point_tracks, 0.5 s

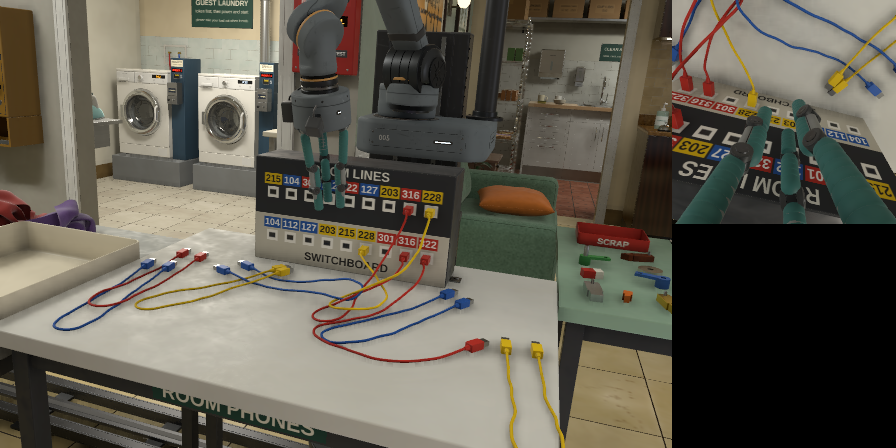R -13 -46 1078, 7 91 41, -81 29 -52, 29. Base. Camera 396, 5 -96 -26
0: (322.7, 134.4, 1.029)
1: (338.7, 194.4, 1.090)
2: (316.7, 201.7, 1.065)
base: (0.000, 0.000, 0.000)

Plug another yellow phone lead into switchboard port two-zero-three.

0: (288.0, 177.8, 1.067)
1: (309.5, 233.4, 1.124)
2: (285.5, 240.7, 1.108)
